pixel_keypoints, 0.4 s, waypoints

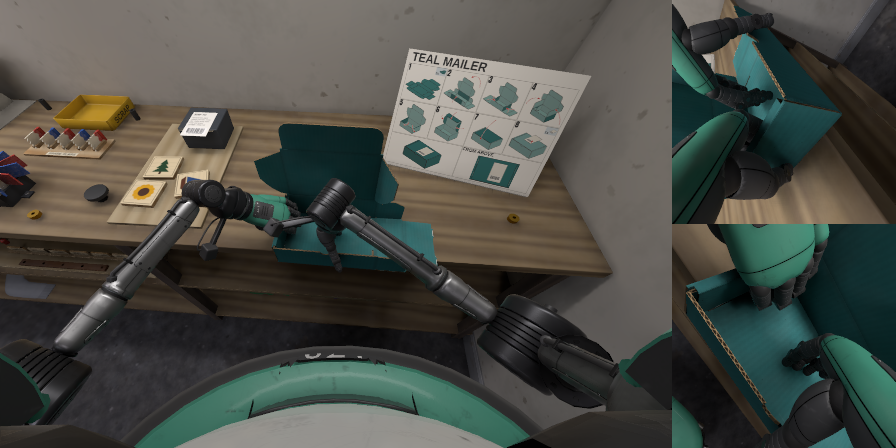R -8 59 620, 19 76 62, -22 -59 78, 90, tips 14 -8 124, 20 95 126, 4 98 125, -13 99 122, -27 98 106. L -140 9 669, -2 18 98, -99 -13 0, 4, tips 14 -50 122, 21 -69 124, 4 -69 125, -12 -69 121, -27 -81 110. Base. Head -1 55. Camera 1437, 0 -57 -82

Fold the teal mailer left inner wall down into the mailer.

R485478520502562518492520510t501507501i502509498m500500501r500500500l500501500 L433518507441507507447508508t504475485i500511498m500509497r500502499l500500500 B500500500
